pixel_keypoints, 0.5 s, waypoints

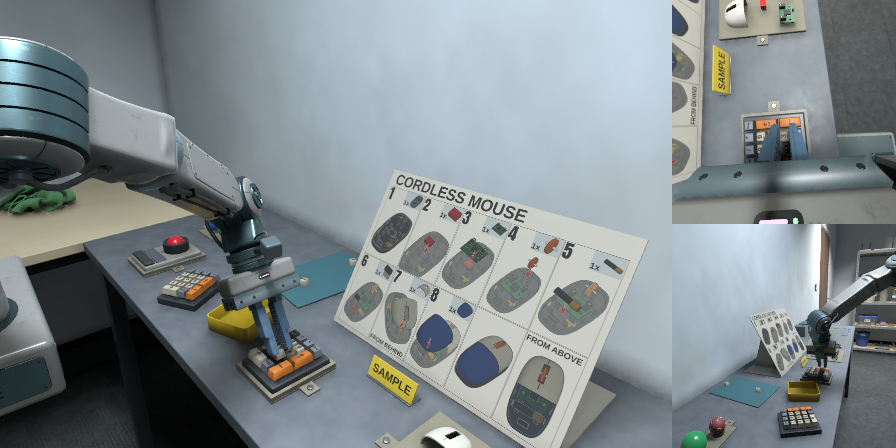R -87 182 724, 31 95 1, -76 25 -59, 14. Camera 505, -1 -93 -38

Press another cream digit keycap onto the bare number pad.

R418575504450681502435692506
